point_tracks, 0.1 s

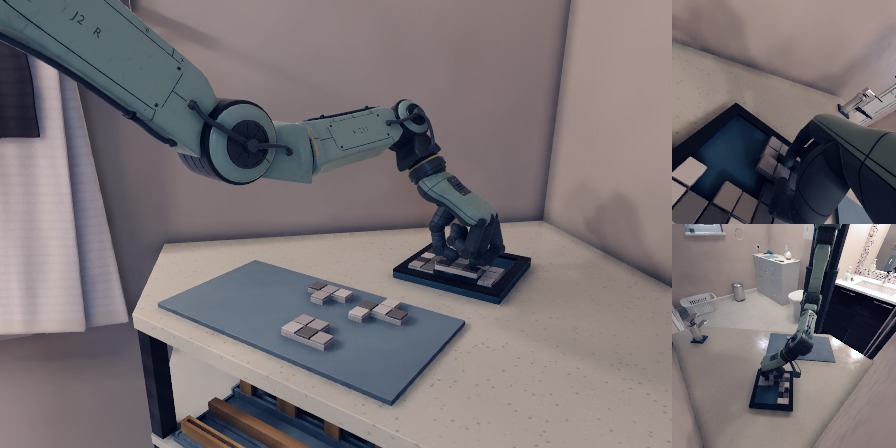R 220 71 854, -1 95 30, 81 19 -56, 8, tips 22 36 129, 24 73 131, 8 54 77, -13 51 68. Base. Camera 362, -1 -95 -31
0: (468.9, 196.7, 0.818)
1: (454.8, 262.1, 0.862)
2: (470.4, 265.9, 0.846)
3: (0.022, 0.036, 0.129)
4: (0.024, 0.073, 0.131)
5: (0.008, 0.054, 0.077)
6: (-0.013, 0.051, 0.068)
base: (0.000, 0.000, 0.000)

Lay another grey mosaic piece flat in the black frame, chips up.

0: (468.9, 197.6, 0.818)
1: (457.0, 263.4, 0.860)
2: (468.0, 266.1, 0.849)
3: (0.023, 0.048, 0.124)
4: (0.026, 0.063, 0.126)
6: (-0.013, 0.051, 0.069)
